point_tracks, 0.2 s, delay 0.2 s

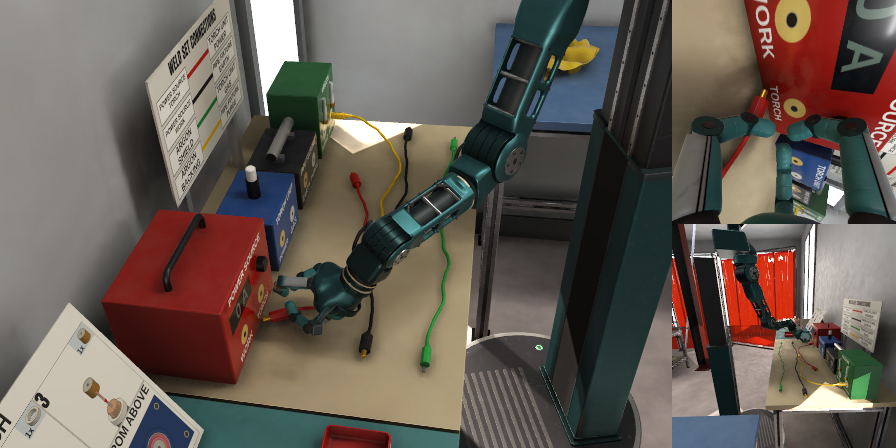R -92 126 1277, -80 12 59, -17 -99 -3, 20, tips 0 -20 137, 11 7 135, -18 11 136. Base. Camera 943, -5 -78 -62
0: (337.3, 289.2, 1.206)
1: (285.3, 304.3, 1.277)
2: (281.5, 282.6, 1.276)
3: (0.000, -0.020, 0.137)
4: (0.011, 0.007, 0.135)
5: (-0.018, 0.011, 0.136)
base: (0.000, 0.000, 0.000)

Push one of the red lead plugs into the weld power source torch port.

0: (330.5, 289.2, 1.209)
1: (278.7, 302.2, 1.280)
2: (275.6, 284.5, 1.279)
3: (0.000, -0.015, 0.136)
4: (0.012, 0.007, 0.136)
5: (-0.013, 0.008, 0.136)
